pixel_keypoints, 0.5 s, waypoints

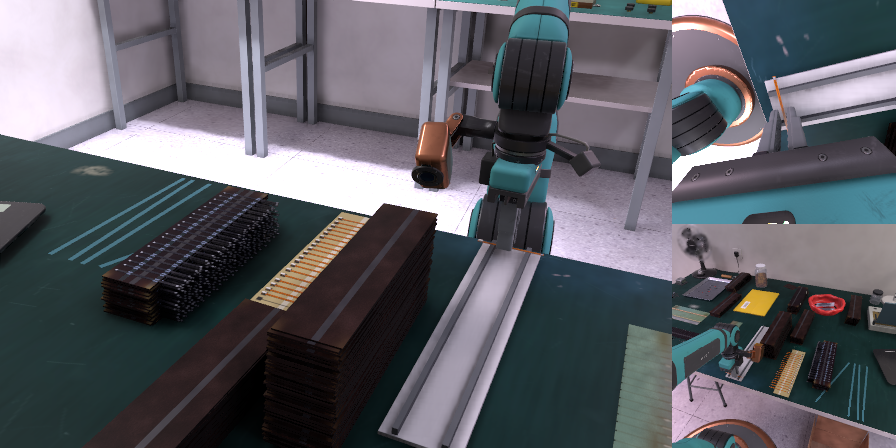R 233 19 918, -2 88 47, -42 42 -80, 10. Camera 470, 1 -88 -47

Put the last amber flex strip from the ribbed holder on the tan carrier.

R681402503671516502666531502
